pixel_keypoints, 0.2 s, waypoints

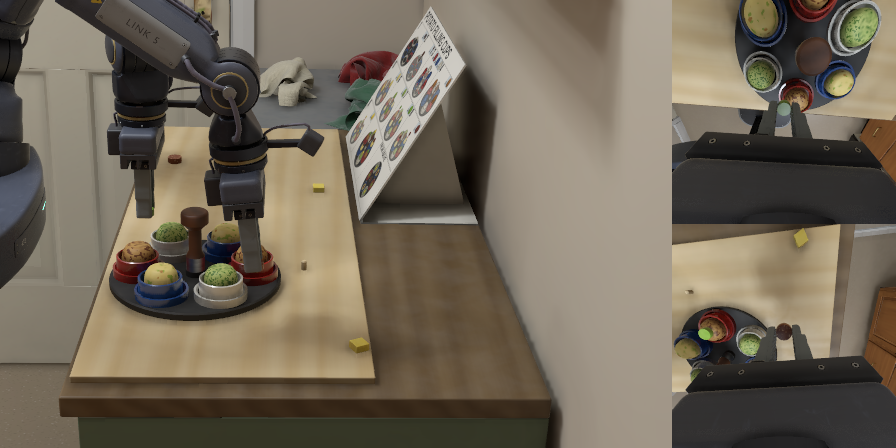R -103 40 1336, 8 91 40, 4 40 -92, 23. L -261 -26 1486, -3 92 40, 4 40 -91, 19. Base. Camera 682, 3 -92 -39

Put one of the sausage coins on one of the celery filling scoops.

R405411500417537499416557502 L298356487300490488304474486 B500500500
